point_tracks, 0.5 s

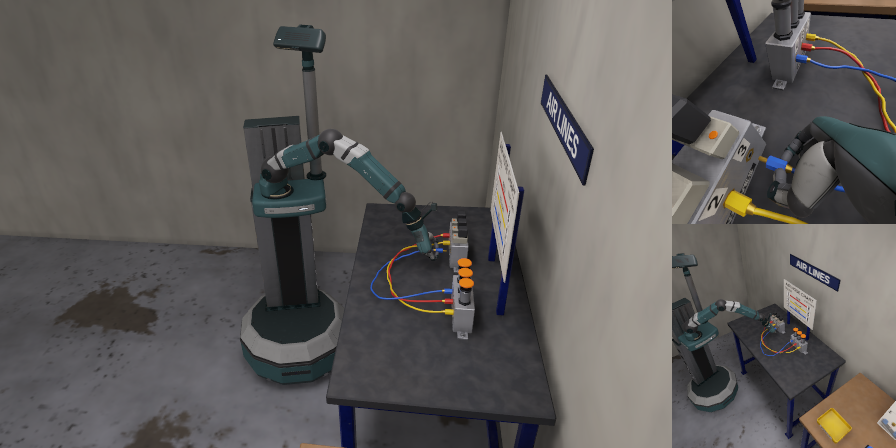R 382 106 1954, 65 42 64, -12 88 -46, 4, tips 18 32 107, 18 56 110, 6 46 62. Base. Camera 1190, -5 -85 -53
0: (419.4, 238.5, 1.877)
1: (436.9, 248.3, 1.959)
2: (436.7, 254.2, 1.948)
3: (0.018, 0.032, 0.107)
4: (0.018, 0.056, 0.110)
5: (0.006, 0.046, 0.062)
base: (0.000, 0.000, 0.000)

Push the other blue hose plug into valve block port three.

0: (422.2, 238.6, 1.875)
1: (439.3, 248.9, 1.956)
2: (439.2, 253.8, 1.947)
3: (0.018, 0.037, 0.103)
4: (0.022, 0.042, 0.101)
5: (0.006, 0.046, 0.063)
